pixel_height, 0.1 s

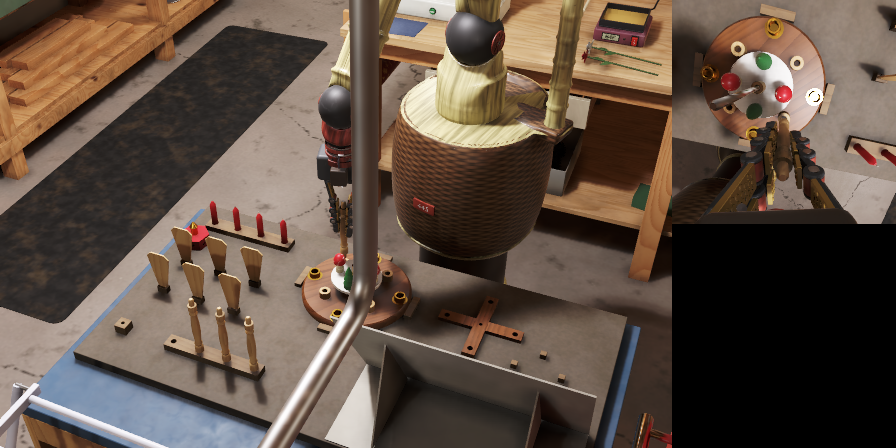R -13 1086 1379, 0 100 1, -99 0 16, 14. Base. Camera 1245, -2 62 79, 100 3 0

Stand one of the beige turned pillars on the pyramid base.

R342224156500500500486 B500500500
